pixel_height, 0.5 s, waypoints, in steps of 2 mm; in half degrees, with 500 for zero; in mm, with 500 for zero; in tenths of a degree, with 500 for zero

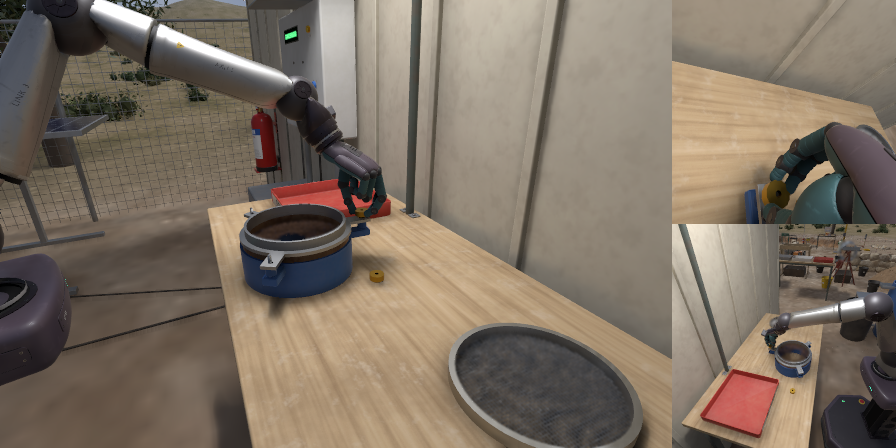R 38 259 693, -1 100 0, 96 1 -28, 17, tips 16 30 124, 24 64 126, 6 61 125, -10 41 57, -22 41 52. Base. Camera 1162, -2 39 92, 100 4 0

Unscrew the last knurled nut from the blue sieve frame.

R360208451500392499485t500520493i498489497m500491496r499501499l500500499 B500500500
